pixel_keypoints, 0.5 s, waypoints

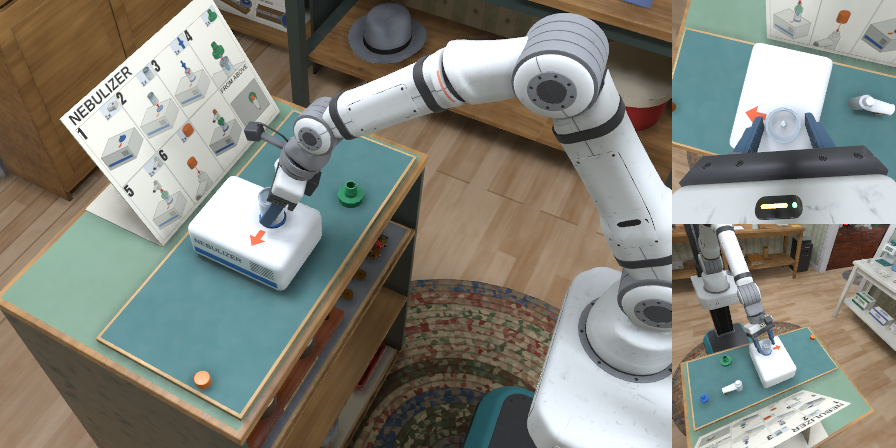R -111 -34 1263, -41 50 76, 18 -77 61, 59. Camera 1105, -1 -62 -79

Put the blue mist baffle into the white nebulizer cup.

R461374473431455480439418470
